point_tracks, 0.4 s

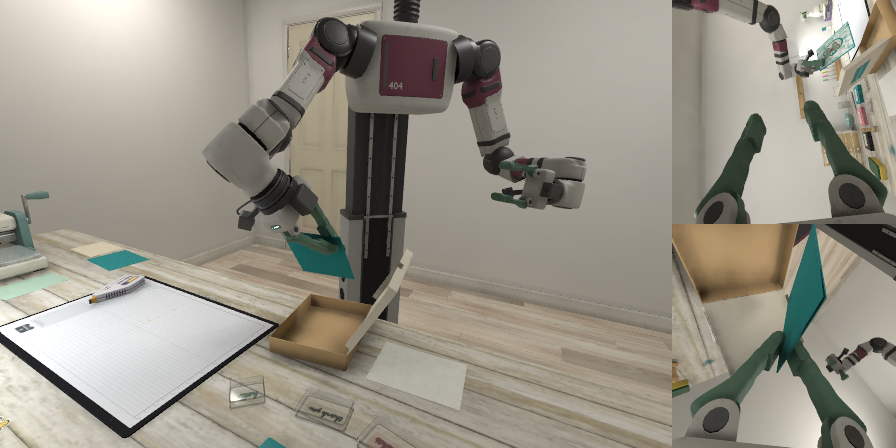R -12 32 570, 60 59 54, 29 -78 55, 1. L 359 -89 720, -90 -9 -42, -18 97 17, 50. Camera 1128, 2 -97 -26
0: (278.9, 196.6, 0.505)
1: (326.1, 247.1, 0.564)
2: (329.8, 237.1, 0.575)
10: (540.2, 188.7, 0.771)
11: (499.4, 197.0, 0.726)
12: (508.1, 164.5, 0.714)

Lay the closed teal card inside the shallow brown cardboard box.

0: (292.0, 221.2, 0.509)
1: (337.2, 269.0, 0.568)
2: (340.5, 259.0, 0.579)
10: (540.5, 188.8, 0.771)
11: (499.7, 197.2, 0.726)
12: (508.4, 164.6, 0.714)
